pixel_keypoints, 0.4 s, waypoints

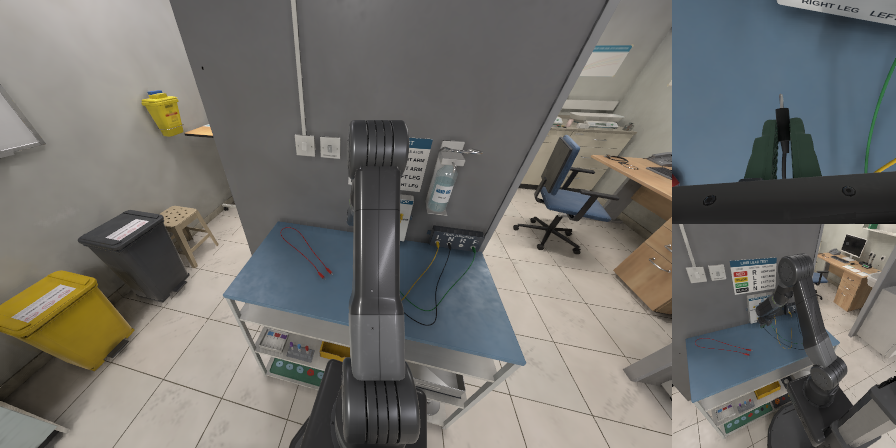R 131 87 944, -2 48 87, 100 -3 4, 10. Base. Camera 737, 0 -80 -60

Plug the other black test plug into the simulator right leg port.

R537501564533518561537519557 B500500500
